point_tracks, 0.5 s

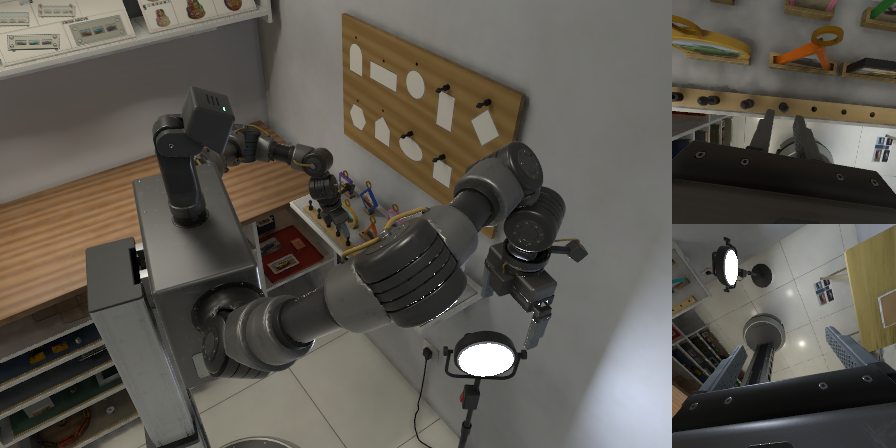R 290 153 888, 3 77 64, 37 58 -72, 110. L 26 22 1746, 31 64 70, 45 55 -70, 28. Base. Camera 1209, -3 -77 -63
0: (521.6, 262.2, 0.812)
1: (485.2, 288.0, 0.935)
2: (532.3, 342.9, 0.841)
10: (331.5, 205.5, 1.661)
11: (346.1, 233.7, 1.729)
12: (339.4, 225.6, 1.763)
base: (0.000, 0.000, 0.000)

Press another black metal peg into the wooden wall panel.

0: (521.6, 262.3, 0.812)
1: (485.2, 288.1, 0.935)
2: (532.3, 342.9, 0.841)
10: (336.0, 214.2, 1.691)
11: (349.7, 241.2, 1.761)
12: (343.4, 233.6, 1.792)
